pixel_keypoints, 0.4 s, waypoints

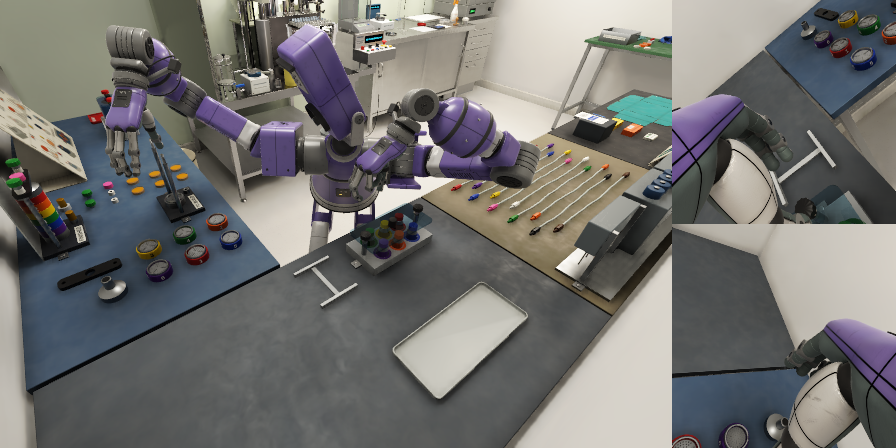R -410 -146 736, -1 77 64, -6 64 -77, 96, tips 15 -12 123, 21 106 124, 4 106 125, -13 107 122. L 81 -81 825, -1 77 64, 85 -32 41, 50, tips 16 -14 124, 23 -79 125, 6 -79 125, -10 -40 66. Base. Camera 672, 1 -77 -64

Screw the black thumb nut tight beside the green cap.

done
